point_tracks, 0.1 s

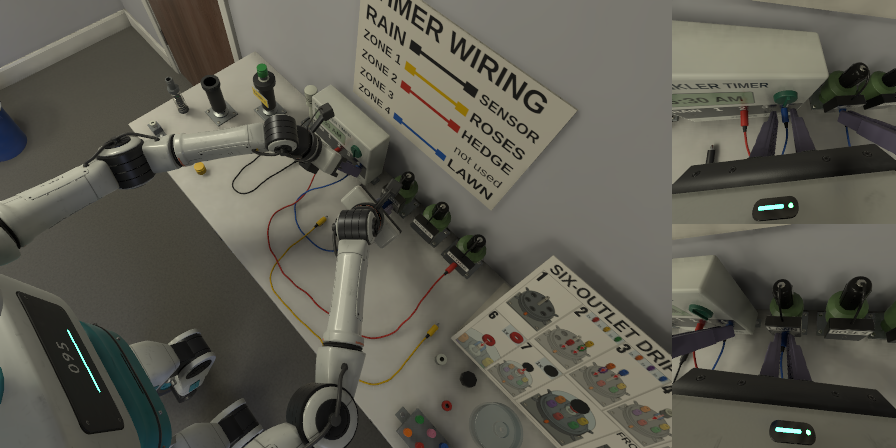R 116 -43 913, 31 -19 93, 64 76 -6, 11. L 37 -138 955, 55 14 82, 64 55 -53, 24. Base. Camera 875, 2 -42 -91
0: (372.7, 213.3, 0.801)
1: (379.4, 200.0, 0.914)
2: (388.0, 210.1, 0.912)
10: (321.9, 153.7, 0.857)
11: (355.9, 171.7, 0.944)
12: (344.2, 163.3, 0.967)
base: (0.000, 0.000, 0.000)

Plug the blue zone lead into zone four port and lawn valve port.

0: (372.3, 213.6, 0.800)
1: (377.3, 198.4, 0.914)
2: (389.0, 212.1, 0.911)
10: (321.9, 153.7, 0.855)
11: (356.1, 172.1, 0.942)
12: (343.6, 163.0, 0.966)
